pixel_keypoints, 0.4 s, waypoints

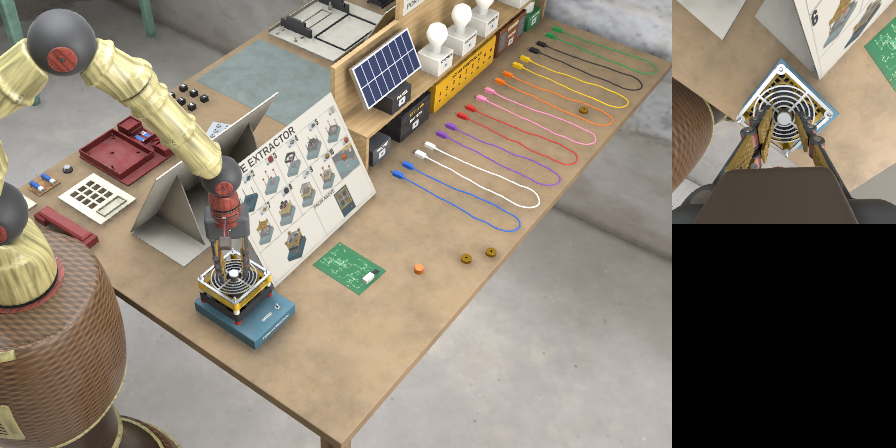R -229 101 1878, 0 71 70, 99 -7 7, 36. Base. Camera 2323, 0 -71 -70

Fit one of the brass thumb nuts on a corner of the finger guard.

R389467467382528468406526468 B500500500
